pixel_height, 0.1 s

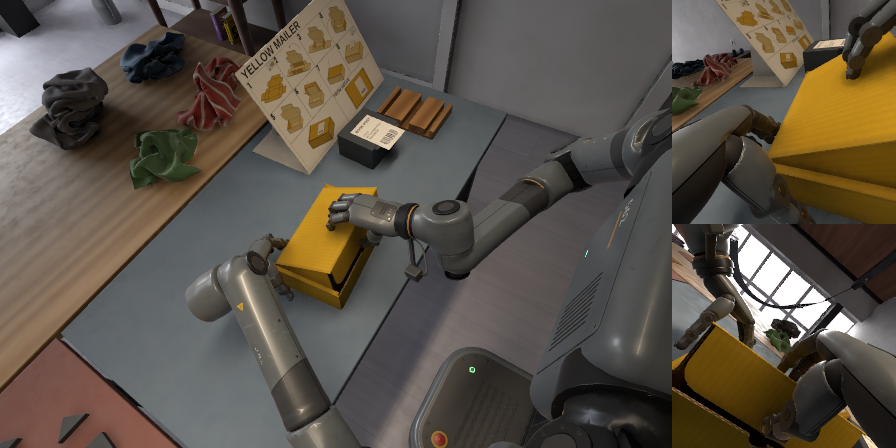R -40 679 426, -43 87 23, -78 -49 40, 54, tips 16 9 124, 27 80 125, 6 80 125, -15 77 121. L -178 743 383, 39 92 11, 17 4 -98, 96, tips 17 13 122, 29 -106 124, 6 -107 125, -18 -107 121. Base. Camera 794, -8 83 55, 100 10 0

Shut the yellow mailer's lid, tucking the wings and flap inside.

R346232110494500490485t501506500i500499500m500499500r500500500 L285268050500500500500t500500500i500499500m500500500r500500500 B500500500
